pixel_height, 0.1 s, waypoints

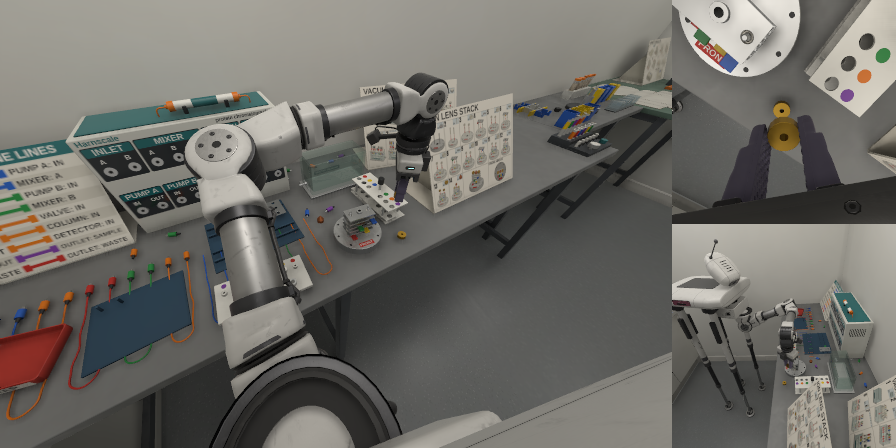R 162 354 456, 0 100 -1, 18 0 98, 24. Base. Camera 505, 0 72 70, 100 0 0

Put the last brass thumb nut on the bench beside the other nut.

R414195141500529500477 B500500500
